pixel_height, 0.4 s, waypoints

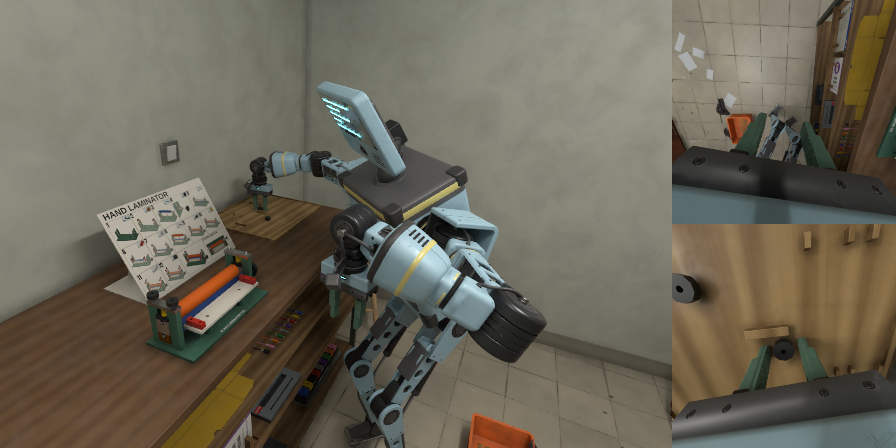R -326 695 1712, 0 100 1, -96 0 29, 39. L 48 498 649, 0 100 0, -80 0 60, 48. Base. Camera 719, 2 41 91, 100 -5 0

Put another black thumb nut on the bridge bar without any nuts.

R260206025500500500461 L345315221 B500500500
